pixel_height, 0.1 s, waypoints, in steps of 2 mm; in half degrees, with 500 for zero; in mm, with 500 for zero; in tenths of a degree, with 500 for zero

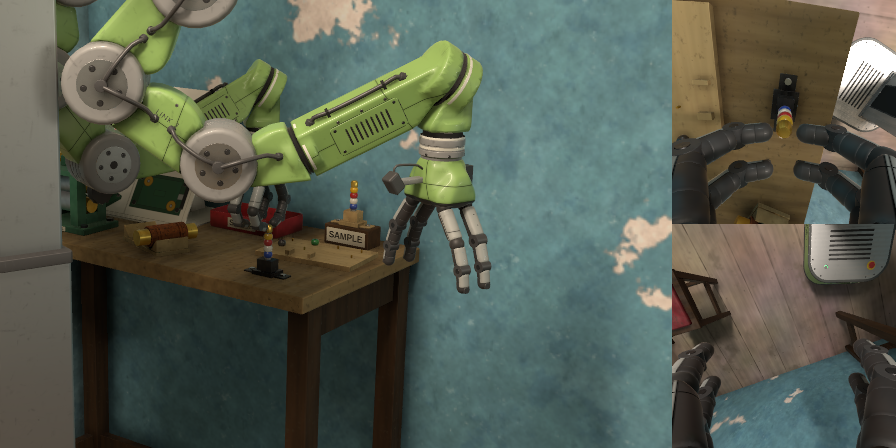R 146 414 1432, 0 100 0, -60 0 80, 126, tips 18 -74 147, 18 74 147, -18 74 147, -18 -74 147. L -119 494 1918, 0 100 1, -44 1 -90, 19, tips 18 17 130, 18 -17 131, -18 -17 130, -18 17 130. Base. Camera 1395, 1 24 97, 100 -3 0

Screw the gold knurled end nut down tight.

R434267490 L259228450500500500486t500493500i500508500m500508500r500494500 B500501500
